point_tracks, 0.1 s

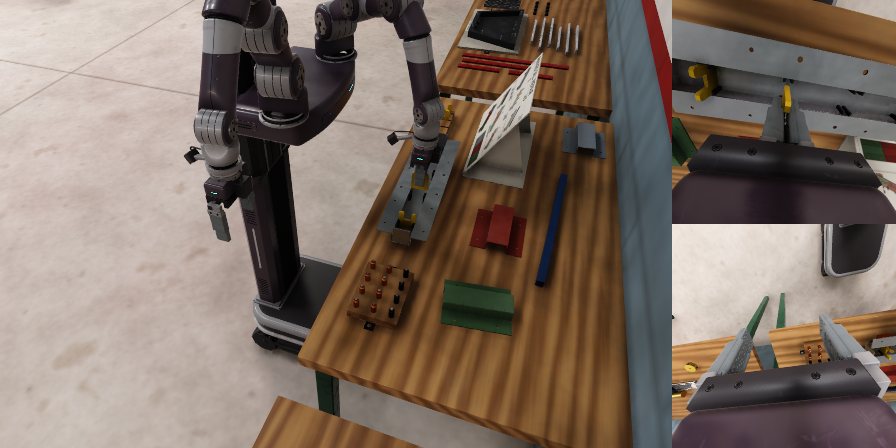R -212 -10 1029, 2 74 68, 36 -64 68, 94. L 242 -126 1395, 2 73 69, 36 -65 67, 9. Base. Camera 1855, -2 -73 -68
0: (225.1, 172.4, 0.948)
1: (221.1, 235.6, 0.990)
2: (248.1, 201.8, 1.068)
10: (423.5, 144.1, 1.312)
11: (420.5, 176.2, 1.405)
12: (418.0, 182.1, 1.385)
base: (0.000, 0.000, 0.000)

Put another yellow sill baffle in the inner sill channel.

0: (225.2, 172.3, 0.948)
1: (221.2, 235.6, 0.990)
2: (248.2, 201.7, 1.068)
10: (423.1, 145.5, 1.318)
11: (419.7, 178.3, 1.407)
12: (418.0, 182.4, 1.393)
